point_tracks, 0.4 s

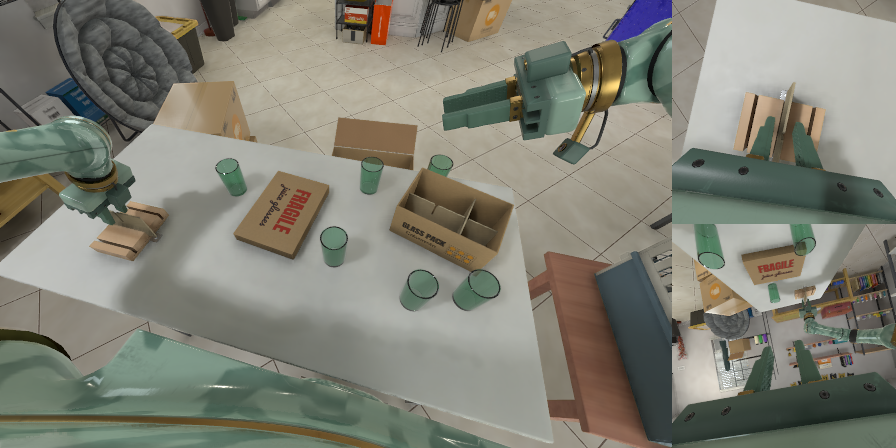R 158 -151 350, -88 4 47, -25 80 -55, 30. L -492 -24 574, -39 50 78, 25 -75 61, 26. Base. Head 15 56. Camera 1330, 0 -56 -83
0: (567.6, 84.8, 0.293)
1: (451.9, 101.0, 0.363)
2: (451.6, 122.0, 0.336)
10: (95.7, 178.4, 0.481)
11: (121.4, 205.0, 0.588)
12: (105.3, 220.2, 0.560)
base: (0.000, 0.000, 0.000)
head: (0.262, 0.970)

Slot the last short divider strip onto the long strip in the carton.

0: (567.8, 84.8, 0.292)
1: (452.0, 101.0, 0.363)
2: (451.7, 122.0, 0.336)
10: (97.0, 179.3, 0.482)
11: (122.5, 205.7, 0.590)
12: (106.5, 220.8, 0.562)
